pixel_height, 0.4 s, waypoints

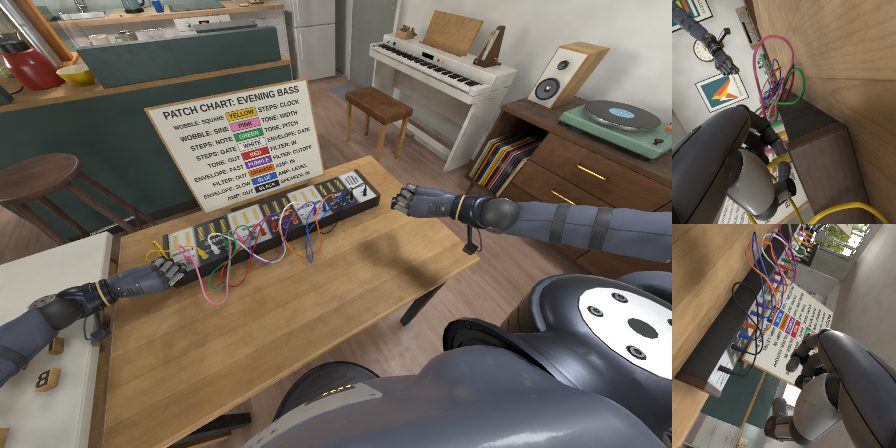R 188 431 448, -26 34 90, -96 -2 -27, 19, tips 17 23 107, 17 71 108, 6 43 75, -10 40 66, -22 39 59. L -431 537 301, 12 37 92, -99 1 12, 0, tips 16 -37 106, 18 -57 108, 6 -45 63, -10 -43 55, -22 -42 51. Base. Camera 605, 0 78 63, 100 0 0

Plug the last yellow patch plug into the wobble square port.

R403194173500500500501t500499500i500500500m500500499r500500500l501500500 L178263057499499501500t504484490i504518489m500500500r500501500l500500500 B500500500
